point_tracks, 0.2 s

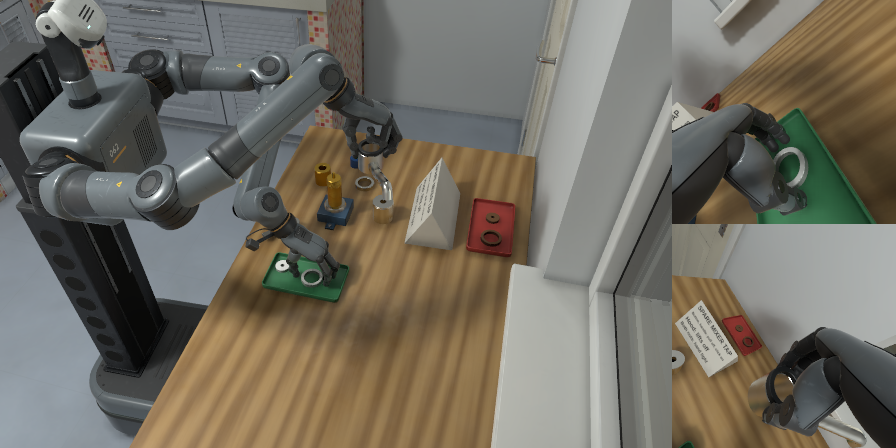R 71 -151 1178, 6 78 63, 99 -12 6, 43, tips 18 15 124, 26 74 125, 6 74 125, -14 43 57. L -57 122 1395, 5 72 69, -96 -15 23, 61, tips 16 -8 124, 27 -85 125, 6 -85 125, -13 -40 66. Base. Camera 1077, -4 -72 -70
0: (369.2, 93.3, 1.103)
1: (355.1, 149.8, 1.177)
2: (385.8, 146.2, 1.180)
3: (0.018, 0.015, 0.124)
4: (0.026, 0.074, 0.125)
5: (0.006, 0.074, 0.125)
6: (-0.014, 0.043, 0.057)
10: (306.6, 238.9, 1.312)
11: (294.7, 271.6, 1.404)
12: (327.2, 277.3, 1.386)
13: (0.016, -0.008, 0.124)
14: (0.027, -0.085, 0.125)
15: (0.006, -0.085, 0.125)
16: (-0.013, -0.040, 0.066)
base: (0.000, 0.000, 0.000)

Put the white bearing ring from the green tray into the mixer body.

0: (369.1, 92.9, 1.103)
1: (358.7, 149.1, 1.177)
2: (382.1, 146.4, 1.179)
3: (0.023, 0.067, 0.102)
4: (0.024, 0.046, 0.116)
5: (0.006, 0.046, 0.112)
6: (-0.013, 0.042, 0.057)
10: (306.3, 238.9, 1.314)
11: (296.5, 271.8, 1.405)
12: (325.3, 276.8, 1.388)
13: (0.017, -0.012, 0.124)
14: (0.027, -0.080, 0.125)
15: (0.006, -0.080, 0.125)
16: (-0.013, -0.040, 0.067)
